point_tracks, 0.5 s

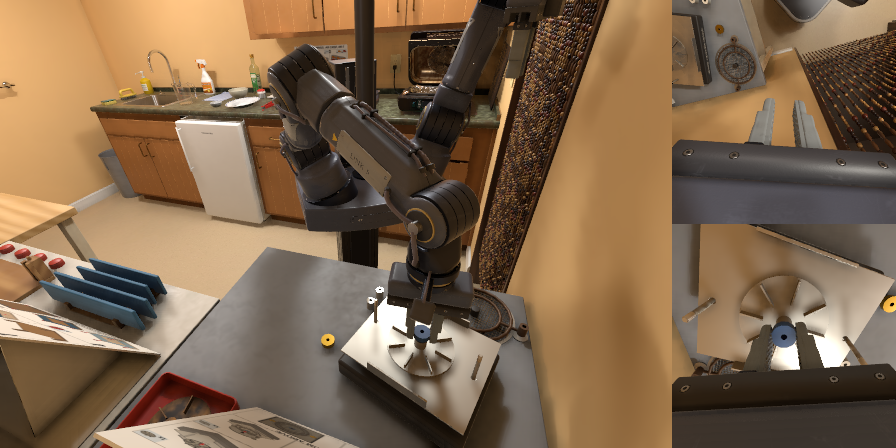R 138 173 492, 6 83 56, -96 -11 27, 24. L 321 -276 548, 7 83 55, 63 -47 62, 20. Base. Camera 539, -6 -83 -56
0: (429.5, 275.8, 0.425)
1: (435.5, 333.5, 0.486)
2: (407.1, 327.8, 0.498)
10: (534.5, -16.1, 0.481)
11: (517.6, 66.9, 0.560)
12: (511.7, 70.3, 0.536)
base: (0.000, 0.000, 0.000)

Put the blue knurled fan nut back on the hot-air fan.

0: (428.8, 276.2, 0.426)
1: (425.9, 334.9, 0.486)
2: (415.8, 326.9, 0.499)
10: (534.5, -16.1, 0.481)
11: (517.7, 67.0, 0.560)
12: (511.8, 70.4, 0.536)
